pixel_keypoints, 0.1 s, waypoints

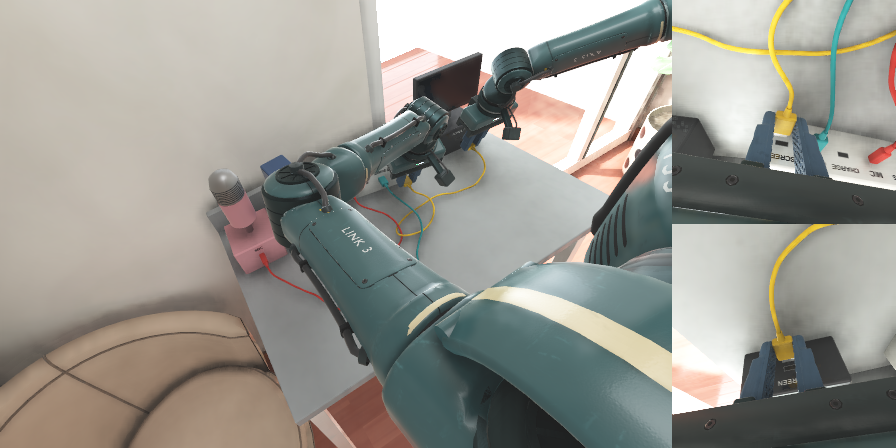R 325 -196 801, 1 41 91, -90 41 -17, 20. L 161 -103 760, 5 35 94, -94 33 -8, 20. Base. Camera 561, -18 -66 -73

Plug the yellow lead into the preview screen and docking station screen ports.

R653323499637375497629380502 L578388500565434501573429499 B500501500
